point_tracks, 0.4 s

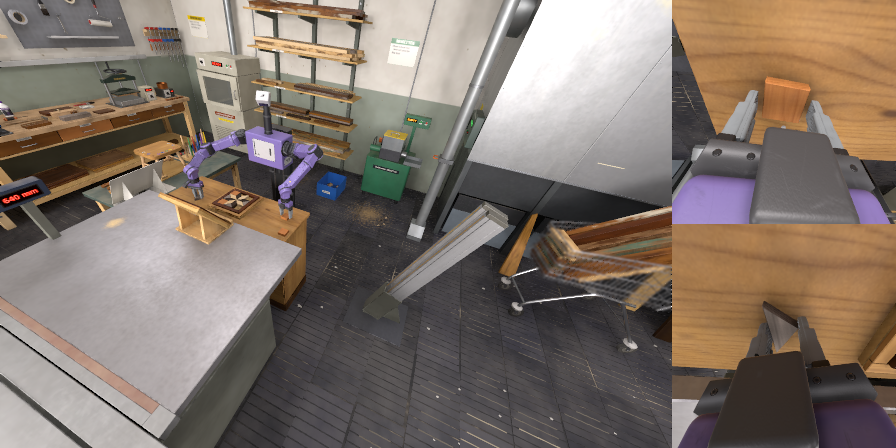R -1031 -213 1811, -10 77 64, 99 15 -2, 37. L -358 -66 1733, -9 77 64, -87 -38 33, 66. Base. Camera 1115, 10 -77 -64
0: (193.7, 180.8, 1.735)
1: (194.4, 194.2, 1.812)
2: (201.8, 195.3, 1.811)
10: (284.6, 200.0, 1.656)
11: (280.5, 211.7, 1.747)
12: (290.1, 216.0, 1.719)
base: (0.000, 0.000, 0.000)

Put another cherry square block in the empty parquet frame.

0: (193.7, 180.8, 1.735)
1: (195.0, 194.3, 1.812)
2: (201.1, 195.2, 1.811)
10: (284.6, 200.3, 1.658)
11: (281.8, 212.5, 1.744)
12: (288.8, 215.7, 1.723)
